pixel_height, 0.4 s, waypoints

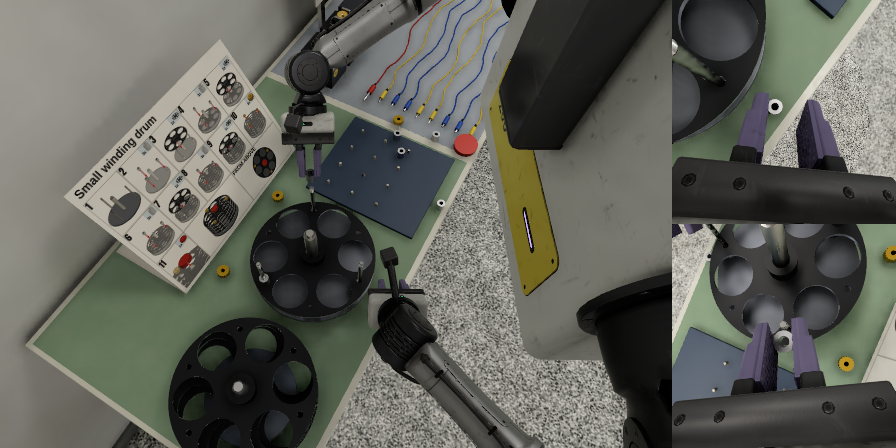R -55 701 483, 1 72 -70, -100 0 -2, 17. L 98 795 275, 1 74 67, 100 0 -1, 28. Base. Camera 880, -1 89 46, 100 1 0

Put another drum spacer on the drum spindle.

R309168180500500500483 L386287066499496499500 B500500500
